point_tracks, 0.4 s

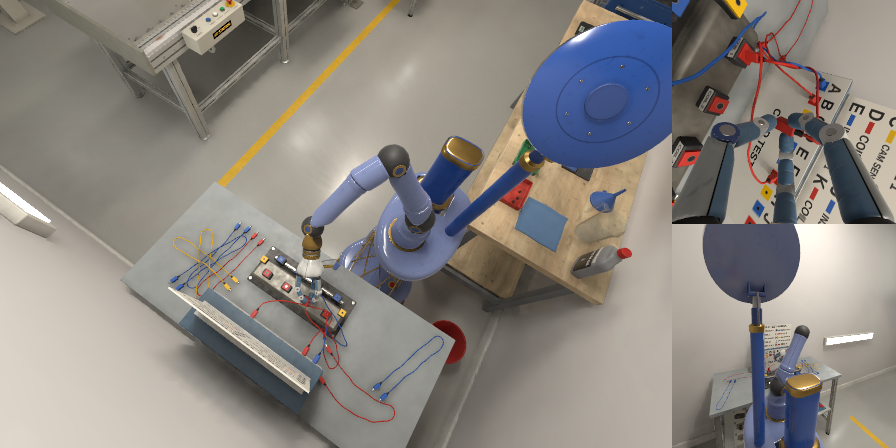R -92 254 1075, -7 97 23, -28 20 -94, 16, tips 0 -18 147, 15 5 149, -10 9 148. Base. Camera 1315, 7 -38 -92
0: (309.9, 264.3, 1.047)
1: (310.0, 295.1, 1.091)
2: (306.3, 299.5, 1.058)
3: (0.000, -0.018, 0.147)
4: (0.015, 0.005, 0.149)
5: (-0.010, 0.009, 0.148)
base: (0.000, 0.000, 0.000)

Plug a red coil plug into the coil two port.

0: (309.0, 261.1, 1.113)
1: (305.9, 292.0, 1.142)
2: (305.2, 294.1, 1.121)
4: (0.001, 0.003, 0.144)
5: (0.002, 0.008, 0.144)
